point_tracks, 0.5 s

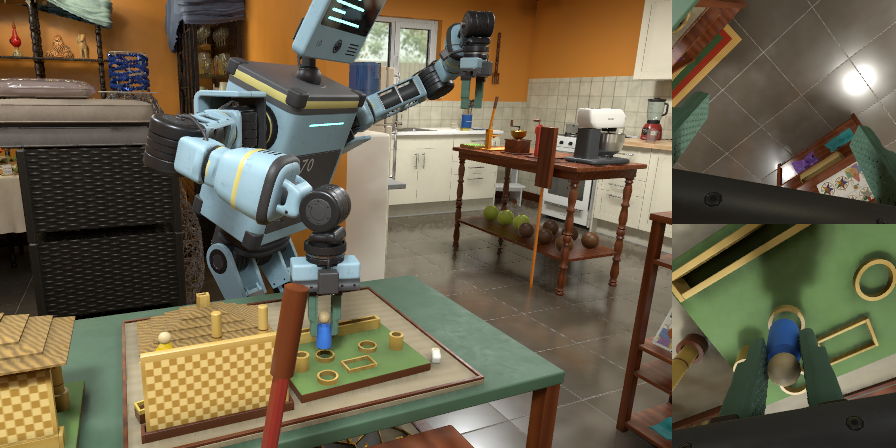R -20 176 865, -2 97 24, 98 -2 18, 24. L 378 -334 1417, -2 97 24, 52 -20 83, 110. Base. Camera 467, 2 -97 -25
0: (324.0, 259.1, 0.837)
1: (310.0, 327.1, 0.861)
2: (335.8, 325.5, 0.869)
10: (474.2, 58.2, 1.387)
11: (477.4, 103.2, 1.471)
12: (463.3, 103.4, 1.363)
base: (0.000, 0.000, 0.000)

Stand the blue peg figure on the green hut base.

0: (325.0, 265.4, 0.839)
1: (318.5, 332.5, 0.866)
2: (330.0, 331.7, 0.870)
10: (474.0, 58.3, 1.388)
11: (477.3, 103.2, 1.471)
12: (463.1, 103.5, 1.363)
